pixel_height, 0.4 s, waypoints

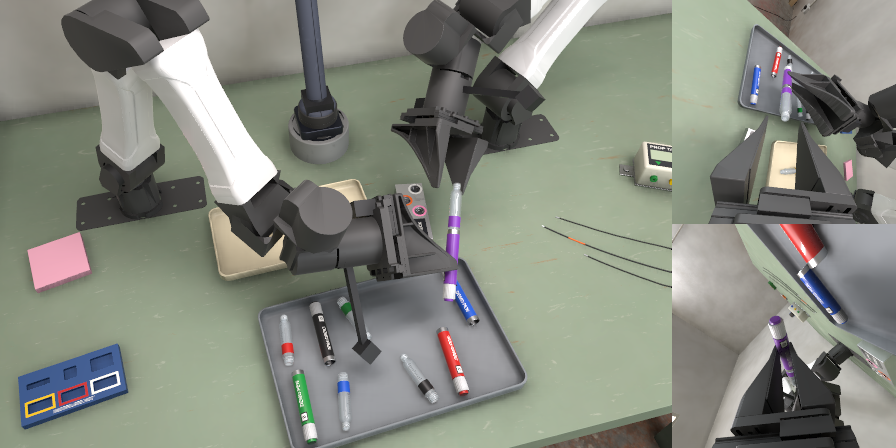R 128 620 425, 94 18 28, -30 82 48, 14. L 140 578 527, -23 62 -75, -82 -54 -19, 40. Camera 714, -1 78 62, 100 1 0

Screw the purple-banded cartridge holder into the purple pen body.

R454296078539524526490 L491150165499499500500
